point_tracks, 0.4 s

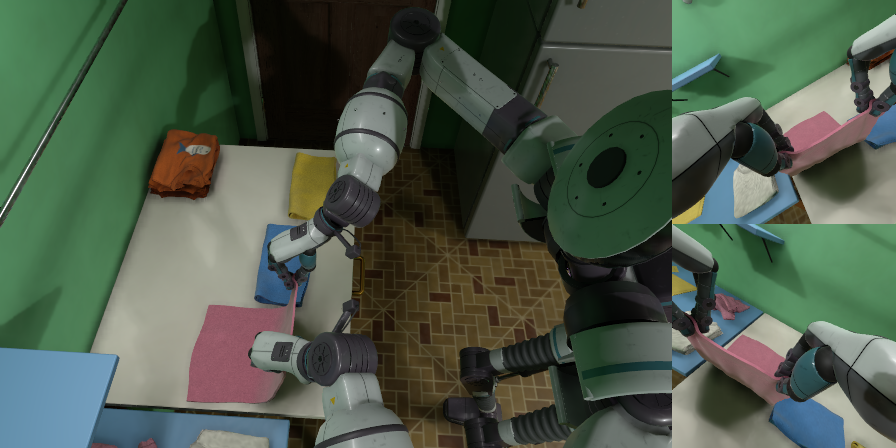R -98 124 1099, -7 70 71, -100 -2 -8, 0, tips 20 46 153, 31 61 155, 6 61 153. L -108 270 983, -4 45 89, 98 18 -5, 0, tips 20 -46 154, 32 -63 155, 7 -62 153. Base. Camera 1963, 1 -59 -81
0: (291.1, 242.5, 1.014)
1: (295.1, 279.0, 1.100)
2: (286.0, 278.9, 1.098)
3: (0.020, 0.046, 0.153)
4: (0.031, 0.061, 0.155)
5: (0.006, 0.061, 0.153)
10: (276.4, 345.6, 0.876)
11: (285.2, 360.7, 0.982)
12: (275.3, 358.7, 0.983)
13: (0.020, -0.046, 0.154)
14: (0.032, -0.063, 0.155)
15: (0.007, -0.062, 0.153)
base: (0.000, 0.000, 0.000)

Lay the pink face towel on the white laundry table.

0: (302.9, 252.0, 1.040)
1: (310.0, 287.0, 1.126)
2: (301.2, 287.2, 1.125)
3: (0.024, 0.075, 0.142)
4: (0.028, 0.042, 0.146)
5: (0.007, 0.054, 0.150)
10: (290.7, 353.8, 0.902)
11: (302.4, 367.5, 1.008)
12: (292.8, 365.9, 1.010)
13: (0.025, -0.077, 0.142)
14: (0.028, -0.042, 0.147)
15: (0.007, -0.055, 0.150)
